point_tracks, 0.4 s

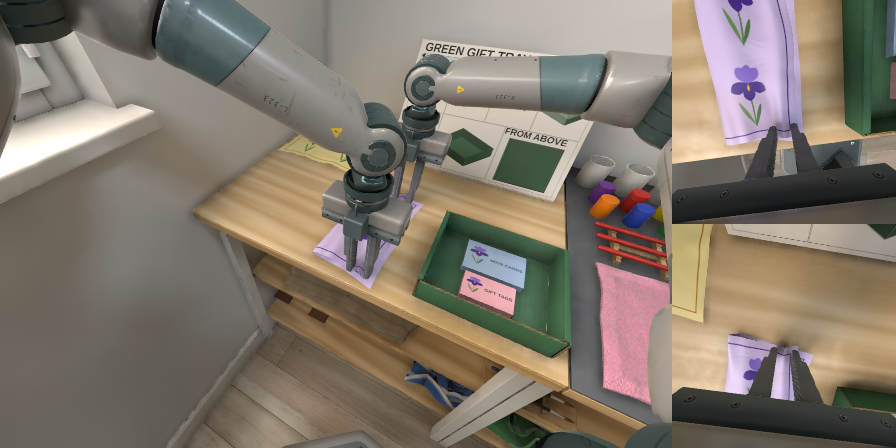R 160 -67 676, 0 70 71, 88 35 -34, 24. L 44 80 530, 0 71 71, 88 34 -34, 24. Base. Head -10 45. Camera 446, 0 -71 -71
0: (412.1, 150.4, 0.591)
1: (393.6, 192.1, 0.684)
2: (411.1, 197.8, 0.669)
10: (363.4, 220.0, 0.445)
11: (369.5, 270.5, 0.523)
12: (348.2, 261.2, 0.538)
base: (0.000, 0.000, 0.000)
head: (-0.174, 0.784)

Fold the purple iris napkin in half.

0: (414.8, 152.0, 0.591)
1: (394.5, 193.2, 0.684)
2: (415.0, 199.9, 0.667)
10: (367.2, 222.1, 0.445)
11: (374.4, 273.3, 0.521)
12: (349.5, 262.4, 0.538)
